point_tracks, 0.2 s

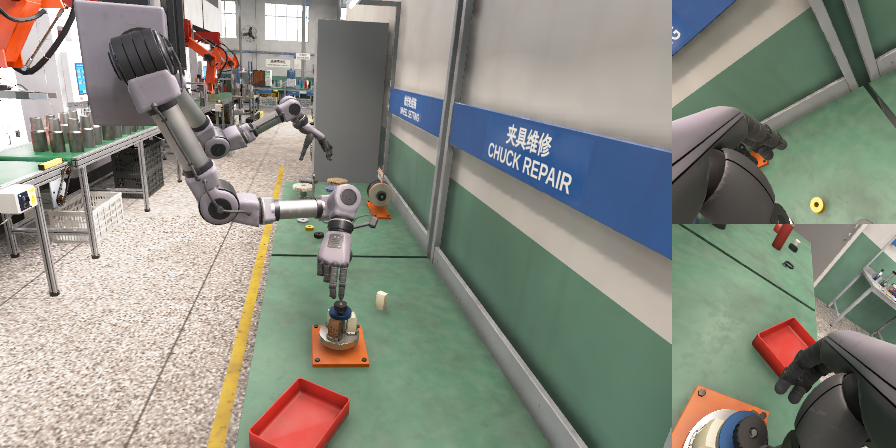R 10 159 1070, -4 94 34, -17 33 -93, 48, tips 15 15 124, 23 78 125, 5 78 125, -11 40 66, -27 37 60. L -82 -267 1728, -4 94 34, -95 7 -31, 96, tips 15 12 123, 26 -105 124, 5 -106 125, -16 -106 122, -40 -102 103. Base. Camera 685, 4 -94 -34
0: (341.3, 242.3, 1.030)
1: (341.1, 280.8, 1.102)
2: (336.8, 293.5, 1.038)
3: (0.015, 0.015, 0.124)
4: (0.023, 0.078, 0.125)
5: (0.005, 0.078, 0.125)
6: (-0.011, 0.040, 0.066)
7: (-0.027, 0.037, 0.060)
10: (315.5, 126.1, 1.687)
11: (300.5, 156.7, 1.710)
12: (328.4, 156.2, 1.746)
13: (0.015, 0.012, 0.123)
14: (0.026, -0.105, 0.124)
15: (0.005, -0.106, 0.125)
16: (-0.016, -0.106, 0.122)
17: (-0.040, -0.102, 0.103)
base: (0.000, 0.000, 0.000)

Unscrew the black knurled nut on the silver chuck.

0: (342.4, 250.2, 1.040)
1: (345.9, 288.6, 1.110)
2: (333.9, 300.1, 1.052)
5: (0.005, 0.078, 0.126)
6: (-0.011, 0.041, 0.067)
10: (315.5, 126.0, 1.687)
11: (300.5, 156.7, 1.710)
12: (328.4, 156.2, 1.746)
